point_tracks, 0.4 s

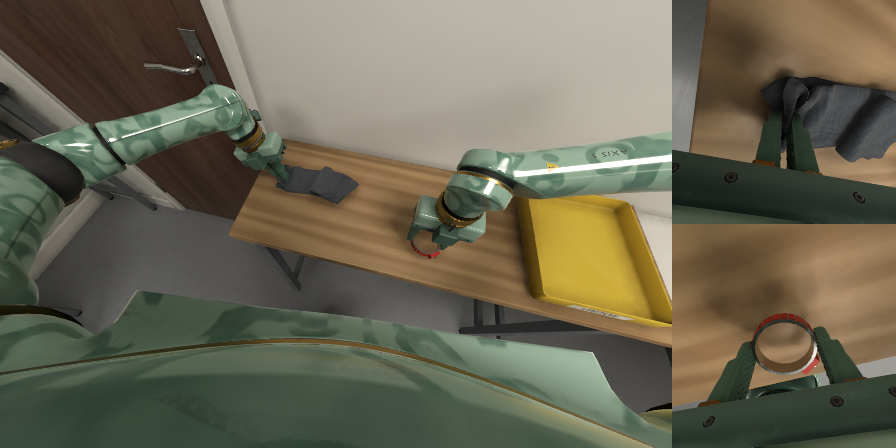R 201 34 493, 0 45 90, 95 28 -14, 60. L -147 -132 614, 34 46 82, 93 -4 -37, 7. Base. Camera 504, 0 -45 -89
0: (452.0, 211.5, 0.385)
1: (408.3, 233.1, 0.498)
2: (445.0, 243.6, 0.487)
10: (253.1, 141.7, 0.516)
11: (285.4, 174.2, 0.609)
12: (277.0, 175.4, 0.619)
base: (0.000, 0.000, 0.000)

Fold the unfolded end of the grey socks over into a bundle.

0: (498.5, 199.4, 0.321)
1: (437.2, 228.2, 0.433)
2: (478.4, 239.5, 0.422)
10: (253.5, 142.1, 0.517)
11: (286.1, 174.6, 0.609)
12: (277.6, 175.8, 0.620)
